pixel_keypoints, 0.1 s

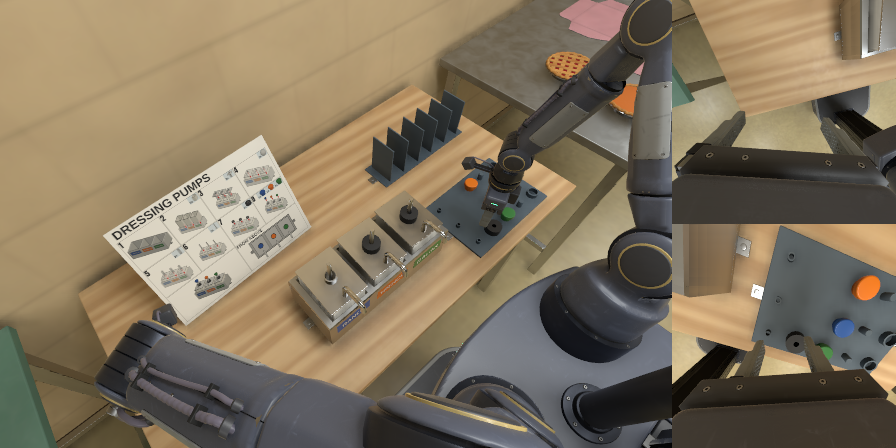R 394 -29 974, 5 55 83, 44 -76 48, 56. L -178 263 559, 5 55 84, 94 -31 15, 110. Base. Camera 906, -5 -55 -83

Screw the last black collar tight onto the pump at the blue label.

R669443527651501524655469525 L350737500422736500338785500 B500500500
